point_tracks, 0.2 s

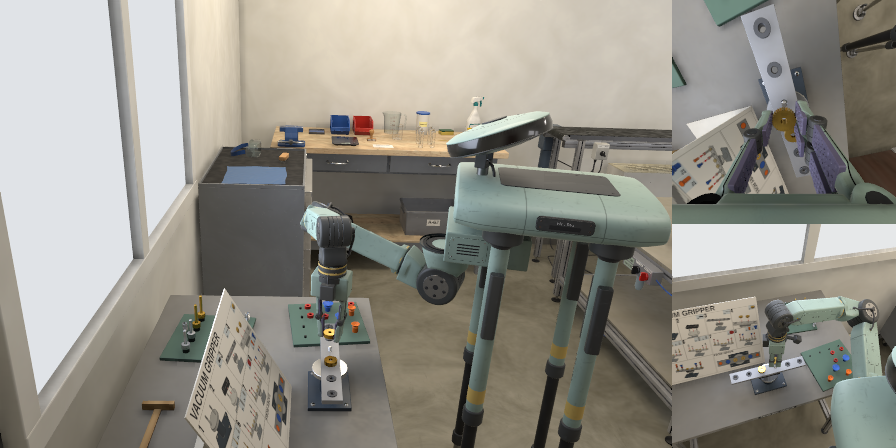R -14 245 1317, -4 93 36, 97 12 -21, 28. Base. Camera 860, 4 -93 -36
0: (330.8, 282.3, 1.273)
1: (319.1, 327.0, 1.322)
2: (339.1, 330.3, 1.311)
base: (0.000, 0.000, 0.000)

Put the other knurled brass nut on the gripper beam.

0: (331.3, 287.3, 1.283)
1: (325.4, 332.3, 1.329)
2: (333.7, 333.7, 1.325)
